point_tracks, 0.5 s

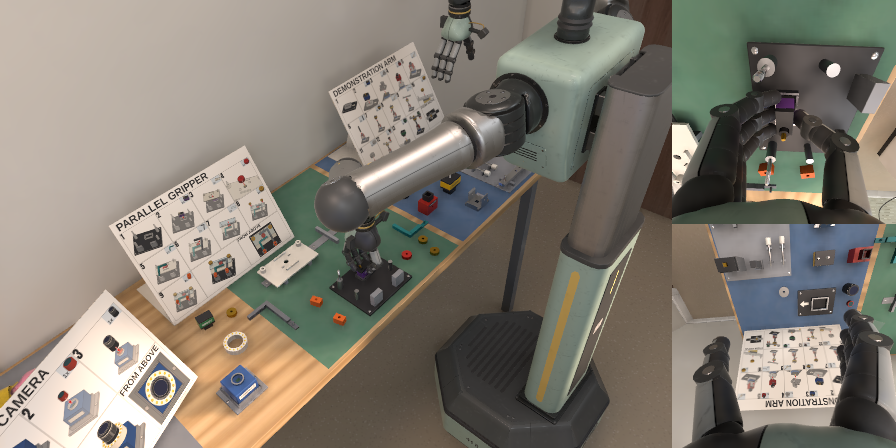R 348 -460 1584, 9 74 67, -69 53 -49, 126, tips 0 -75 145, 23 74 147, 0 74 147, -23 74 147. L 76 108 1447, 7 73 68, 69 46 -56, 16, tips 0 18 144, 23 -12 146, 0 -15 147, -23 -14 146. Base. Camera 1098, -9 -74 -67
0: (457.7, 23.1, 1.503)
1: (469.8, 54.2, 1.619)
2: (440.2, 73.9, 1.548)
3: (0.000, -0.075, 0.145)
4: (0.023, 0.074, 0.147)
5: (0.000, 0.074, 0.147)
6: (-0.023, 0.074, 0.147)
10: (362.3, 231.2, 1.365)
11: (368.7, 267.4, 1.437)
12: (358.9, 260.5, 1.457)
13: (0.000, 0.018, 0.144)
14: (0.023, -0.012, 0.146)
15: (0.000, -0.015, 0.147)
16: (-0.023, -0.014, 0.146)
base: (0.000, 0.000, 0.000)

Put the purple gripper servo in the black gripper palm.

0: (457.8, 23.1, 1.503)
1: (469.8, 54.2, 1.620)
2: (440.2, 73.9, 1.548)
10: (362.3, 232.0, 1.367)
11: (369.0, 268.2, 1.438)
12: (358.6, 261.0, 1.460)
13: (0.000, 0.020, 0.144)
14: (0.023, -0.013, 0.146)
15: (0.000, -0.016, 0.147)
16: (-0.023, -0.015, 0.146)
